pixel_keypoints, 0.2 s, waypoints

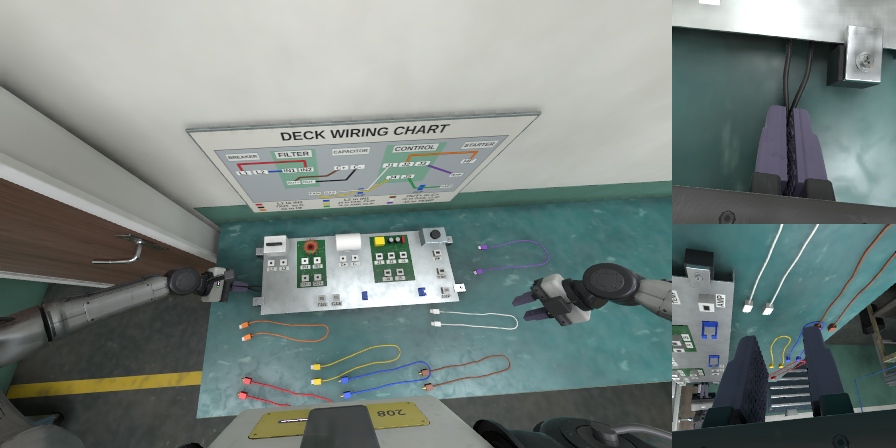R 481 213 572, -44 54 72, 48 82 -31, 28. L -303 202 720, 62 29 73, -2 94 -35, 3. Base. Head -4 69. Camera 766, 0 -36 -93

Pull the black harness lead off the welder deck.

R744601500 L366587501404608491407579510 B500500500
